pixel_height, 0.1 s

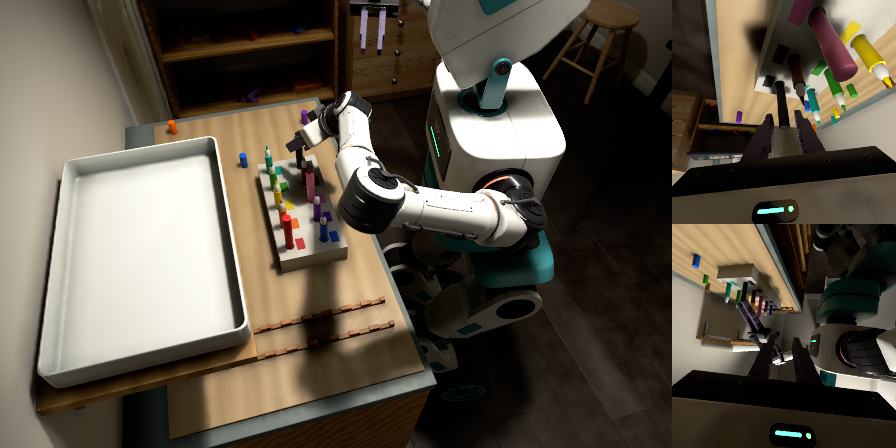R 94 659 1132, -8 37 -92, 100 0 -8, 31. L -90 786 913, -49 73 48, -70 0 -71, 39. Base. Camera 929, 0 77 64, 100 0 0

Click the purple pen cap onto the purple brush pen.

R365051257503501500508 L300139156500500500500
